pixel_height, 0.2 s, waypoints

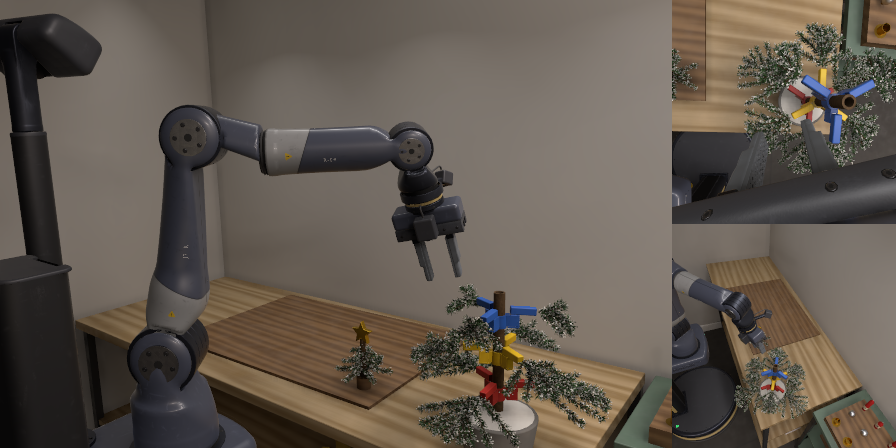R 173 260 945, 26 95 14, 92 -20 -35, 38. Base. Camera 590, -1 18 98, 100 4 0

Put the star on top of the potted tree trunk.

R421270320487478495500 B500500500
